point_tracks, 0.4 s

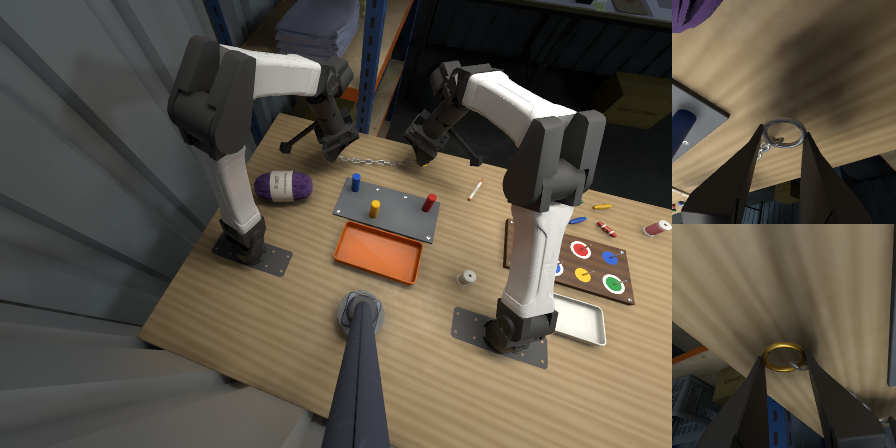R 253 -185 751, -27 29 92, -54 74 -40, 38. L -18 -199 752, 32 35 88, -29 -85 44, 38. Camera 1426, 0 -46 -89
0: (452.8, 132.4, 0.641)
1: (428.1, 151.3, 0.763)
2: (419.7, 164.6, 0.740)
10: (312.0, 124.8, 0.646)
11: (325.9, 145.9, 0.765)
12: (331.5, 161.0, 0.739)

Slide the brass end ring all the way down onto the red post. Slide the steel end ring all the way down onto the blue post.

0: (462.6, 139.7, 0.568)
1: (436.5, 160.7, 0.689)
2: (425.1, 172.7, 0.670)
10: (324.0, 121.8, 0.585)
11: (335.9, 145.1, 0.704)
12: (343.7, 159.6, 0.681)
